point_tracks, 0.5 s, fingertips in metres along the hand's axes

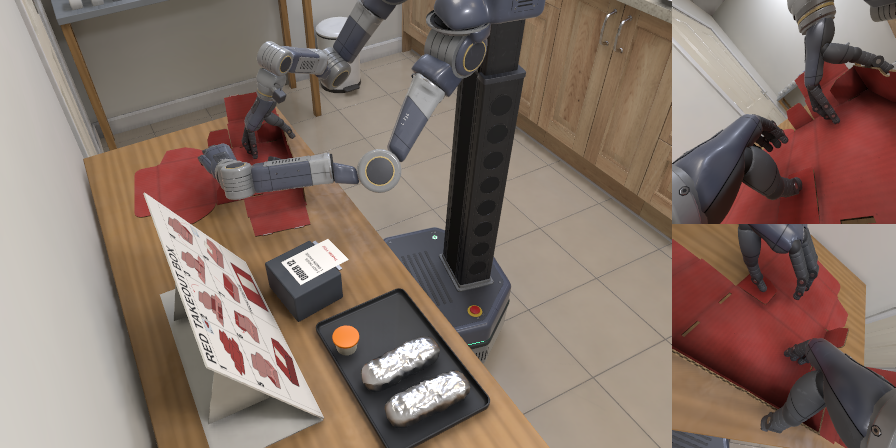R -169 -215 1555, 37 62 69, -89 44 8, 96, tips 16 -8 123, 21 105 125, 4 106 125, -12 106 122, -28 105 102. L -281 -132 1463, -18 32 93, 42 88 -22, 56, tips 16 -9 125, 21 -80 126, 4 -80 125, -12 -81 122, -28 -83 109. Base. Camera 916, -6 -74 -67
0: (250.8, 109.1, 1.473)
1: (291.1, 133.1, 1.551)
2: (252.9, 152.8, 1.560)
3 thumb: (0.016, -0.008, 0.123)
4 index: (0.021, 0.105, 0.125)
5 middle: (0.004, 0.106, 0.125)
6 ring: (-0.012, 0.106, 0.122)
7 little: (-0.028, 0.105, 0.102)
10: (224.0, 150.0, 1.351)
11: (229.5, 183.8, 1.454)
12: (218.2, 157.9, 1.471)
13 thumb: (0.016, -0.009, 0.125)
14 index: (0.021, -0.080, 0.126)
15 middle: (0.004, -0.080, 0.125)
16 ring: (-0.012, -0.081, 0.122)
17 little: (-0.028, -0.083, 0.109)
base: (0.000, 0.000, 0.000)

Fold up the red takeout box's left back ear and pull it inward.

0: (250.7, 112.5, 1.479)
1: (291.9, 135.0, 1.555)
2: (254.6, 155.8, 1.567)
3 thumb: (0.014, -0.007, 0.124)
4 index: (0.021, 0.106, 0.124)
5 middle: (0.005, 0.116, 0.124)
6 ring: (-0.012, 0.107, 0.122)
7 little: (-0.028, 0.104, 0.103)
10: (223.7, 151.1, 1.353)
11: (228.9, 184.1, 1.457)
12: (218.2, 159.5, 1.473)
13 thumb: (0.014, -0.014, 0.124)
15 middle: (0.004, -0.081, 0.125)
16 ring: (-0.012, -0.080, 0.122)
17 little: (-0.028, -0.082, 0.109)
